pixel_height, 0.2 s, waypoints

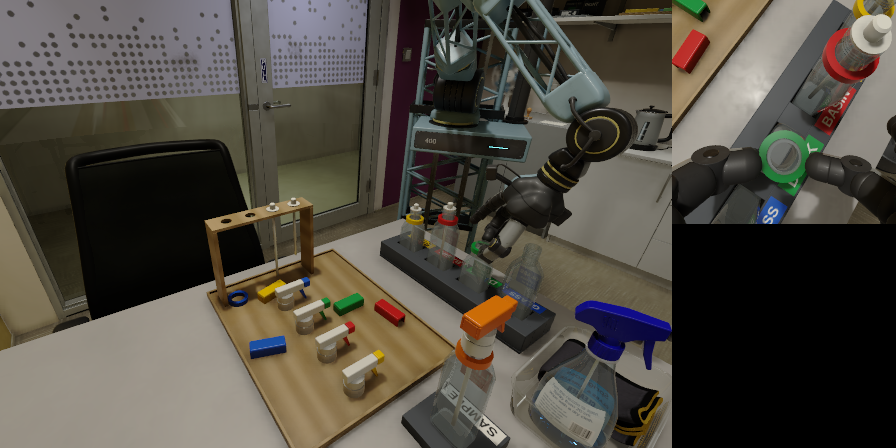R 315 367 609, -38 89 24, 43 -6 90, 33, tips 0 -29 158, 30 95 176, 0 27 160, -30 95 176. Base. Camera 508, 1 47 88, 100 -2 0

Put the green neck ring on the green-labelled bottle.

R482250130500500500485t500506498i500500500m500490496r500500500 B500500500
